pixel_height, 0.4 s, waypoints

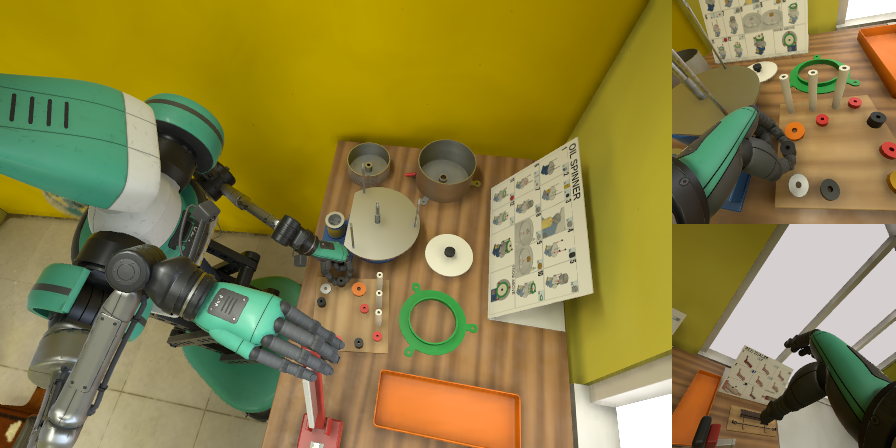R -92 558 148, 46 87 -19, 80 -50 -33, 96, tips 15 -12 123, 21 106 124, 4 106 125, -13 107 122, -28 104 102. L -75 1085 446, 10 91 -41, -97 0 -25, 7, tips 16 -31 124, 15 -63 125, 7 -44 67, -10 -40 59, -21 -40 54. Base. Camera 1129, -7 86 50, 100 8 0

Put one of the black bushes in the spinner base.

R300337571 L340279046500500500493t501484495i503515495m500500496r500499498l500499497 B500500500
